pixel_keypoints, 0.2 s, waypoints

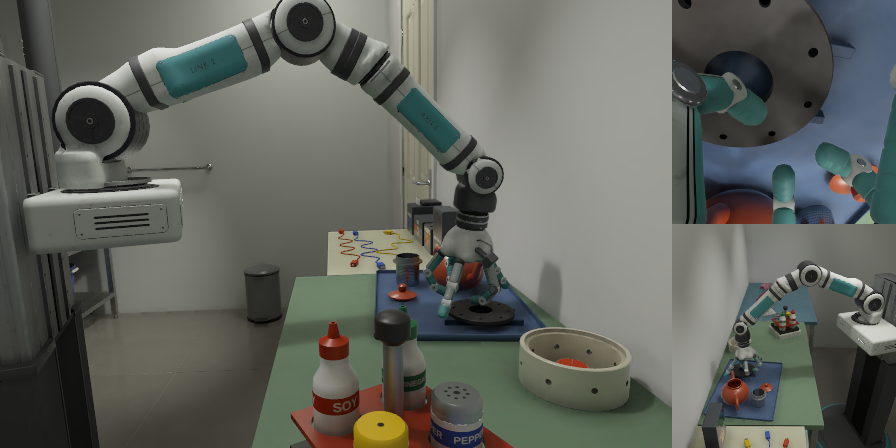R 249 148 912, -7 96 28, -67 -25 70, 48, tips 0 -32 133, 111 -36 131, 18 26 133, -19 26 133, -113 -36 130. Base. Camera 348, -4 -98 -17

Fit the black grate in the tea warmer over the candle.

R631535503638629500606608505t500500500i502500498m500500499r500500500l500500499 B500500500
